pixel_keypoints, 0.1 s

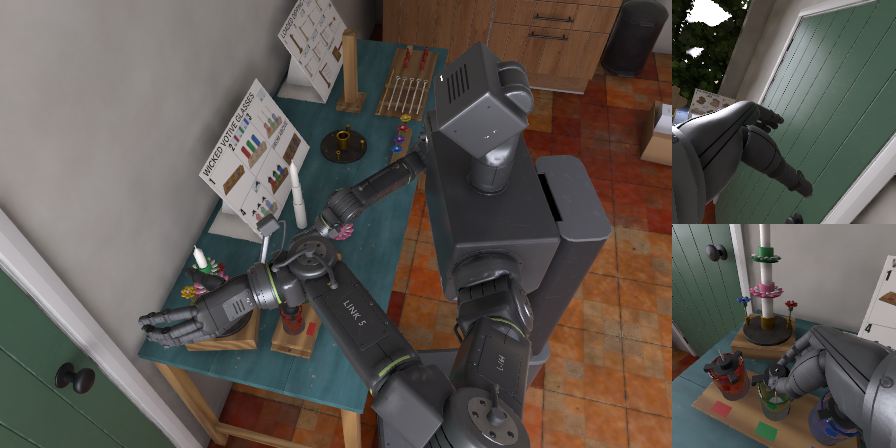R -90 111 1342, -11 95 29, -97 -16 19, 9, tips 13 24 104, 13 52 105, 6 38 52, -8 35 47, -18 35 43. L -225 99 722, -90 -5 43, 37 -59 72, 81, tips 13 10 103, 18 -89 104, 3 -89 105, -11 -90 102, -24 -88 86. Base. Camera 2066, -5 -62 -78

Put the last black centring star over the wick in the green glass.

R469503509468571510460569508t501512496i502488496m500500500r500500500l500500500 L407622500355571500312647500 B500500500
